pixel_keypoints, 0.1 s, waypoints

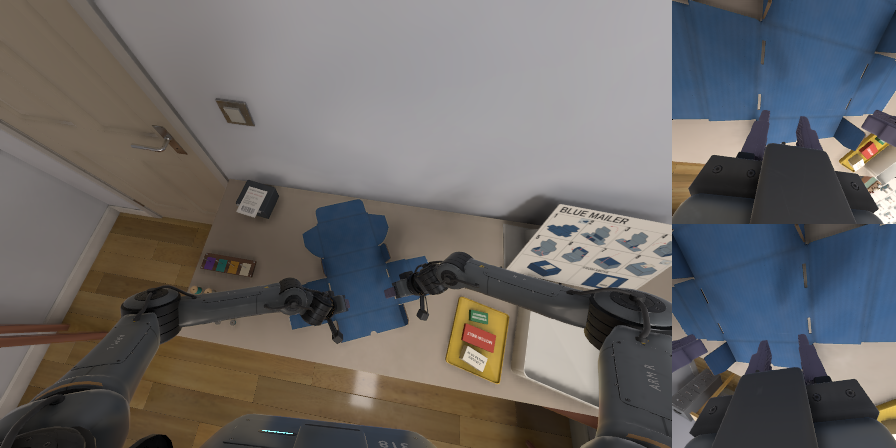R 200 237 860, -33 41 85, 91 -8 40, 40. L 14 278 844, 33 27 91, 92 -32 -24, 40. Base. Head 5 69. Camera 1840, 0 -36 -93

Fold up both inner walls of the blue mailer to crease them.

R599572528572586533586581526 L461622510483618515467624508 B500500500 E501500
